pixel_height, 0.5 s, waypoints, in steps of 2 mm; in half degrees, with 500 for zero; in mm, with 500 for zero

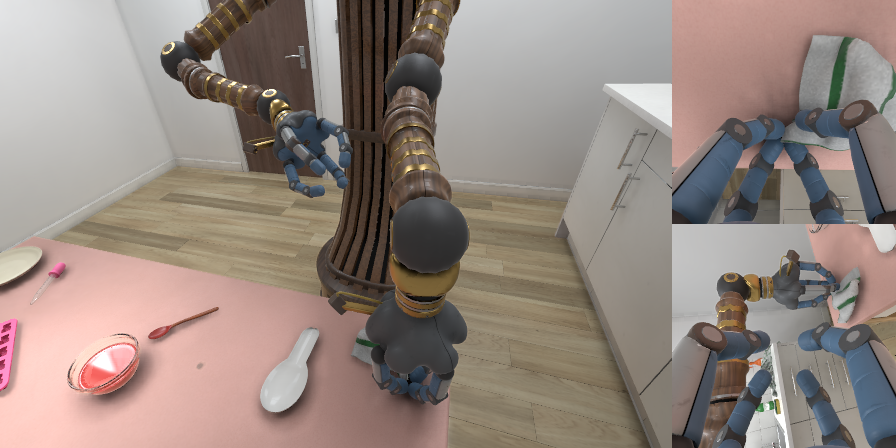R -30 266 558, 47 26 -84, 53 68 51, 50, tips 0 -35 179, 35 0 179, 0 35 179, -35 0 179. L 82 490 275, -1 100 0, -46 -1 89, 25, tips 0 30 178, 13 0 179, 0 -15 179, -14 0 179. Camera 1309, -4 56 83, 100 7 0

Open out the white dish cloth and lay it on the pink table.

R329174522500500500499i500500500m500500500r500500500 L408378408500500499484t500503502i489500500m500511501r511501502
